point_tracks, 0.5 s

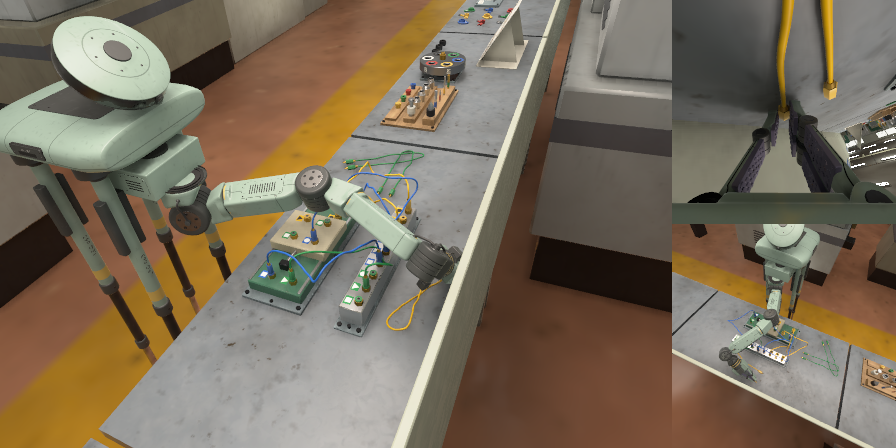R 324 109 1197, 52 11 85, -56 -70 43, 13. Base. Camera 893, -9 -77 -63
0: (444.0, 262.9, 1.095)
1: (462.8, 269.1, 1.190)
2: (454.3, 259.9, 1.204)
base: (0.000, 0.000, 0.000)

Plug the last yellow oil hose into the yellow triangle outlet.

0: (441.2, 234.3, 1.069)
1: (460.4, 247.1, 1.160)
2: (454.2, 242.9, 1.171)
